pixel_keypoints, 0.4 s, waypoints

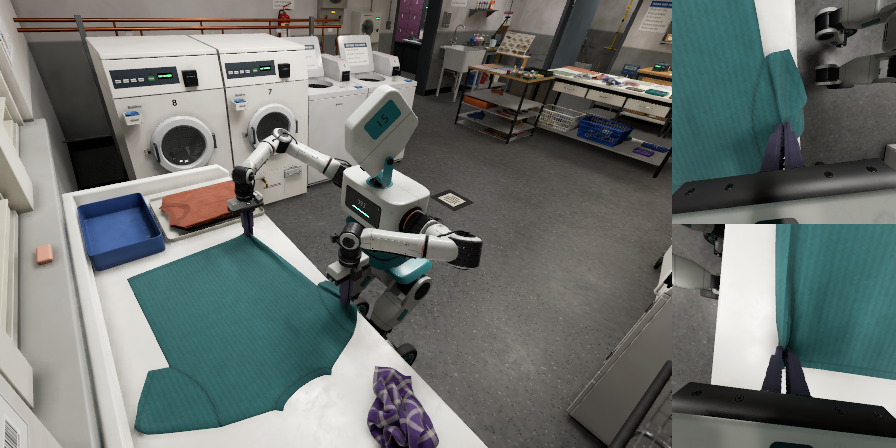R -351 36 1412, -6 82 57, -76 33 -55, 7. L 30 245 1132, -5 82 57, 76 -33 55, 3. Base. Camera 1731, 6 -82 -57

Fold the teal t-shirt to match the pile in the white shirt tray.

R416468507419505504416508509 L517561498515600496511603500 B500500501
